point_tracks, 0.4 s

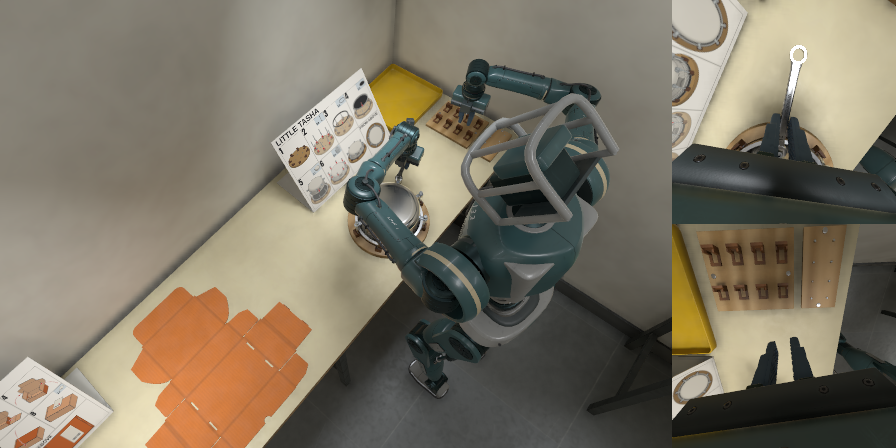R 436 -350 1553, 7 48 87, 87 41 -29, 18. L 228 -201 1547, 10 30 95, 90 39 -22, 12. Base. Camera 1381, -6 -48 -88
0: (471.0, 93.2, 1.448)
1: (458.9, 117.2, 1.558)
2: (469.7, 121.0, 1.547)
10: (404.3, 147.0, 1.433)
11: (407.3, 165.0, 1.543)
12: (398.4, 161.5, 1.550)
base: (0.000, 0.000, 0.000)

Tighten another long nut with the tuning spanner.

0: (471.1, 93.2, 1.448)
1: (458.9, 117.1, 1.559)
2: (469.8, 121.0, 1.547)
10: (405.9, 138.3, 1.416)
11: (406.6, 156.6, 1.528)
12: (400.7, 155.0, 1.531)
